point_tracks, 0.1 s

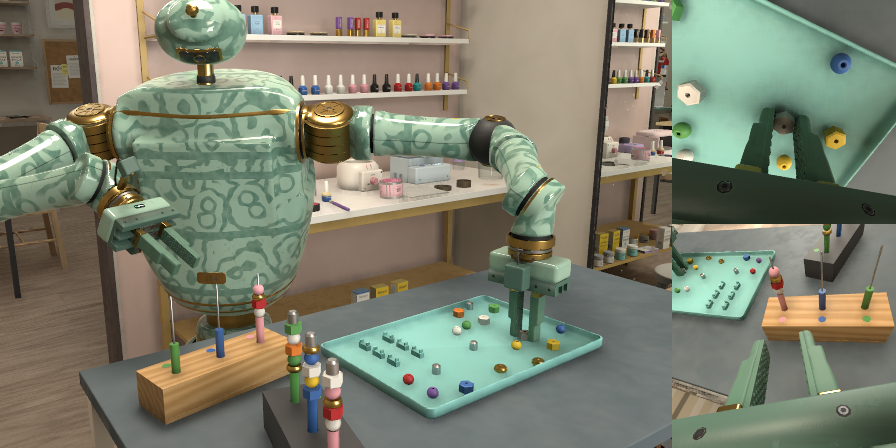R -224 54 937, 74 58 -34, -53 20 -82, 29. L 291 163 992, 1 97 24, 71 16 -69, 19. Base. Camera 410, -1 -97 -23
0: (128.4, 213.0, 0.977)
1: (192.8, 256.3, 0.957)
2: (168.3, 264.7, 0.917)
10: (528.6, 254.3, 0.963)
11: (535.9, 332.7, 0.978)
12: (512.6, 325.7, 1.005)
base: (0.000, 0.000, 0.000)

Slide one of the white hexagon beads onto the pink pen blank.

0: (128.4, 213.0, 0.977)
1: (192.8, 256.4, 0.957)
2: (168.3, 264.7, 0.917)
10: (528.6, 254.3, 0.963)
11: (530.1, 330.9, 0.985)
12: (518.2, 327.3, 0.999)
